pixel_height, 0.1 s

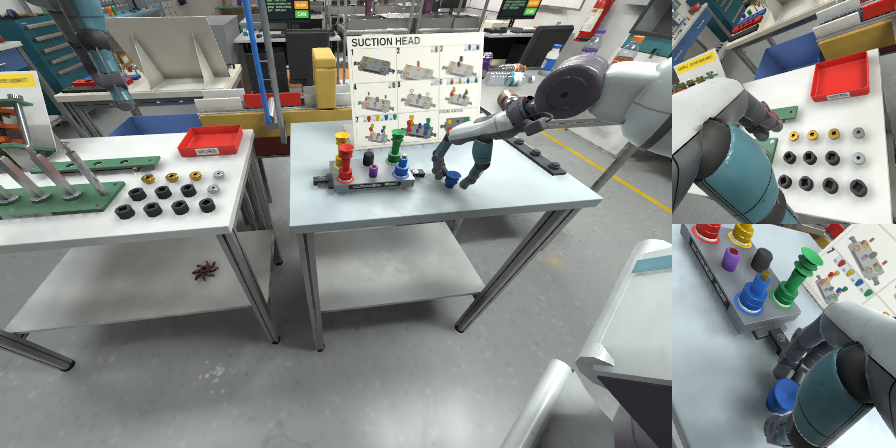R 291 348 515, 0 100 0, -68 0 74, 39, tips 21 28 153, 34 88 154, 9 87 154. L -333 114 410, 0 100 0, 62 0 -78, 119, tips 22 14 152, 30 -130 154, 6 -130 154. Base. Camera 379, 0 71 71, 100 0 0

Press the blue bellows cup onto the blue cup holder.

R453175031500500500494t500503500i500496500m500495500 L114084265 B500500500
